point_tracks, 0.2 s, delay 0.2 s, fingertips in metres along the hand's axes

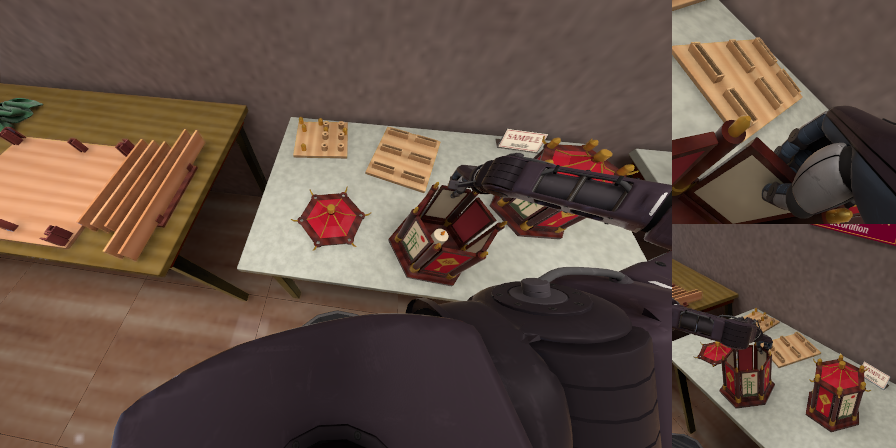R 324 -89 618, 2 48 88, 16 -87 47, 6, tips 13 29 105, 20 48 105, 5 47 105, -8 35 49, -19 35 44. Base. Camera 692, 0 -47 -88
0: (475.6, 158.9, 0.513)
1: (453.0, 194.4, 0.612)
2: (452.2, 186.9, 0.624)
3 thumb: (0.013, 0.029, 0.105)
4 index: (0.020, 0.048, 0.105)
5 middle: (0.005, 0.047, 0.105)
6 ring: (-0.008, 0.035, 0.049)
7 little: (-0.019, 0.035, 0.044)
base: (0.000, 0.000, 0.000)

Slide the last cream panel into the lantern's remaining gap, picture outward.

0: (473.6, 161.9, 0.520)
1: (451.5, 195.6, 0.621)
2: (450.9, 189.8, 0.630)
3 thumb: (0.013, 0.036, 0.102)
4 index: (0.020, 0.045, 0.104)
5 middle: (0.005, 0.043, 0.103)
7 little: (-0.018, 0.035, 0.044)
